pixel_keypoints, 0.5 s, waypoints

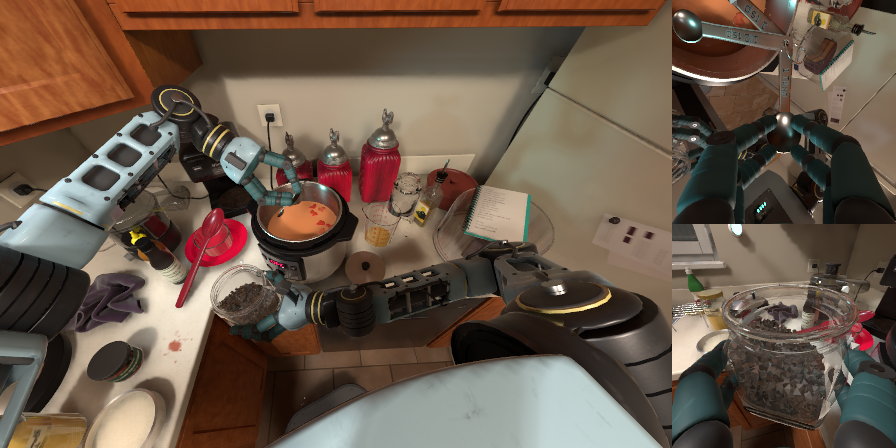R -171 168 472, -94 8 34, 17 -75 64, 104, tips 18 -59 132, 19 62 131, -19 59 131, -19 -56 131. L -92 -66 453, 77 52 37, 61 -75 -23, 13, tips 19 14 131, 19 -15 131, -19 -16 131, -19 15 131. Base. Head -25 49. Camera 678, 0 -65 -76

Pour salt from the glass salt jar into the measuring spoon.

R469621497407658506428582487t500525504i500447497m500450496r500547496 L376415541440435496438449492t499489496i500518492m500519492r500481492 B500500500
